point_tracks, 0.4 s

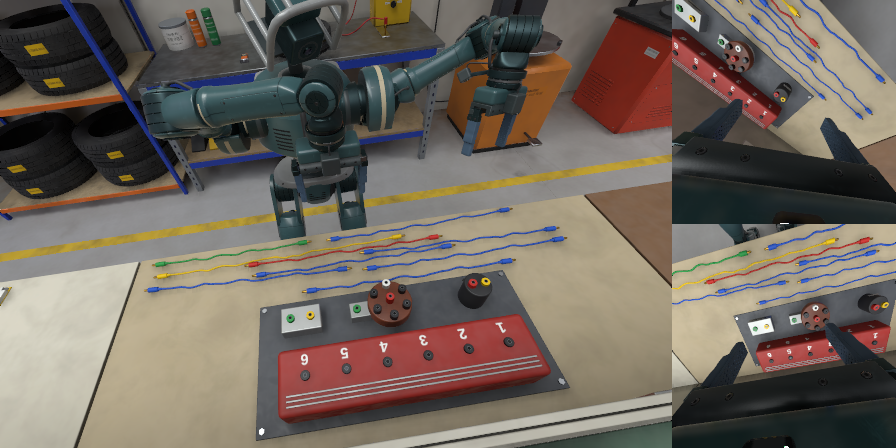R -7 -69 620, 8 64 76, 99 -16 3, 110. L 333 -176 673, -2 83 56, 85 -28 45, 110. Base. Camera 832, -8 -64 -76
0: (325.9, 139.8, 0.528)
1: (300.4, 194.4, 0.618)
2: (362.8, 184.8, 0.622)
10: (501.6, 86.0, 0.606)
11: (501.5, 139.6, 0.702)
12: (464.9, 149.1, 0.644)
base: (0.000, 0.000, 0.000)

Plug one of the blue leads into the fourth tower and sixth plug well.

0: (325.9, 140.0, 0.528)
1: (300.4, 194.5, 0.618)
2: (362.7, 185.0, 0.622)
10: (507.7, 129.8, 0.637)
11: (500.8, 180.0, 0.730)
12: (481.8, 189.5, 0.642)
